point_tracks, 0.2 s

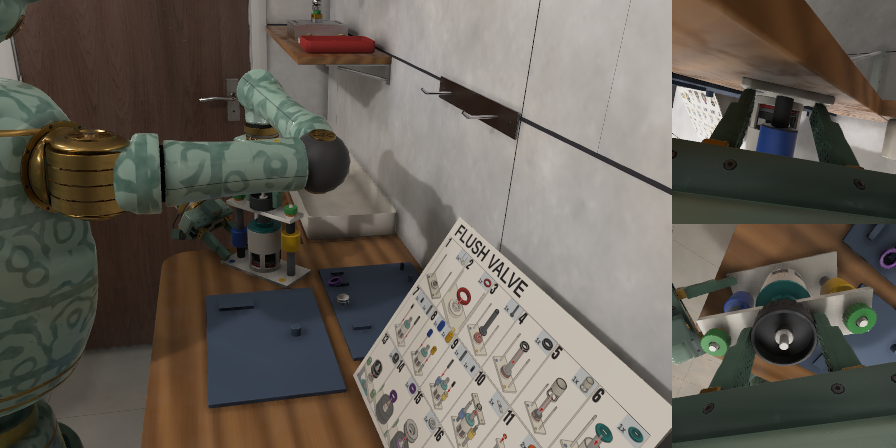R -145 -53 1178, -3 91 41, 85 24 -47, 56. L -220 54 1275, 70 68 -22, 55 -32 77, 55. Base. Camera 594, 3 -91 -40
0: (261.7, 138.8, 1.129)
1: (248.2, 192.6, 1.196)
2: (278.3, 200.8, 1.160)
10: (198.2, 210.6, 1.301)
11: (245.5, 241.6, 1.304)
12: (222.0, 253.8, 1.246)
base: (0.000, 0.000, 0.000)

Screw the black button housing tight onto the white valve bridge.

0: (262.4, 138.8, 1.130)
1: (256.1, 191.3, 1.205)
2: (271.4, 202.1, 1.153)
10: (198.6, 214.2, 1.305)
11: (245.2, 245.9, 1.309)
12: (221.9, 258.2, 1.251)
